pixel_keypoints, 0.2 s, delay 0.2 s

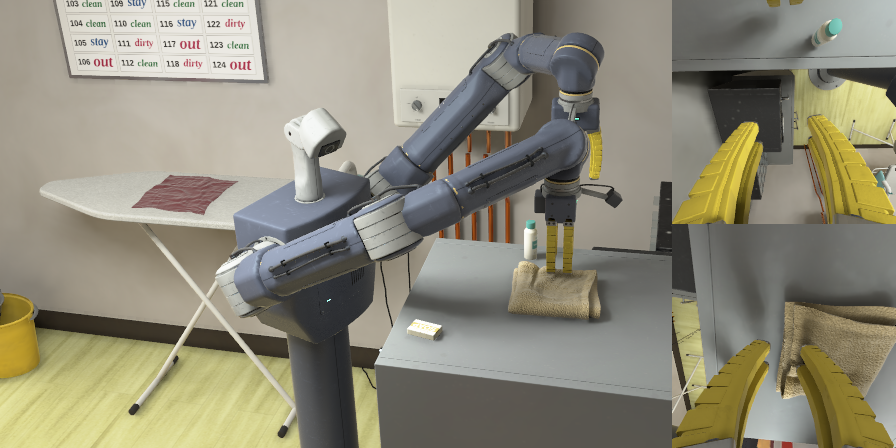R 424 72 1824, 8 89 44, -25 45 -86, 37. L 481 -103 1951, 8 89 45, -97 -3 24, 60. Camera 946, -8 -89 -44

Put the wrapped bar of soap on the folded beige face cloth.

R718447493718519498714548488 L736340500716422500753423500
